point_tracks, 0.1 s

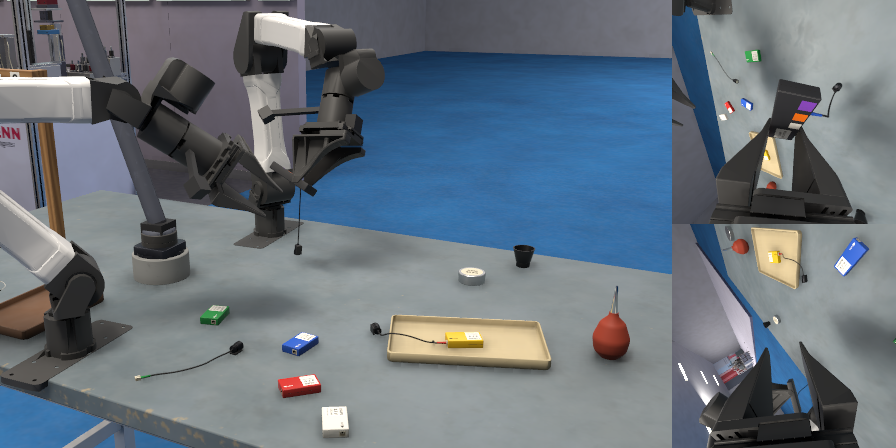R -98 -34 1073, 78 49 40, -58 80 15, 39. L -59 -76 1290, -16 97 -21, 44 26 86, 33. Camera 479, 0 -96 -29
0: (194.6, 154.9, 1.025)
1: (278.1, 182.1, 1.069)
2: (254.5, 215.7, 1.078)
10: (312.0, 113.1, 1.315)
11: (307.9, 183.3, 1.313)
12: (292.9, 173.7, 1.267)

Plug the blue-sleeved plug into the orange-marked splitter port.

0: (192.9, 157.7, 1.009)
1: (278.9, 185.6, 1.049)
2: (252.1, 221.5, 1.061)
10: (312.7, 113.8, 1.330)
11: (316.6, 182.3, 1.323)
12: (301.0, 176.5, 1.290)
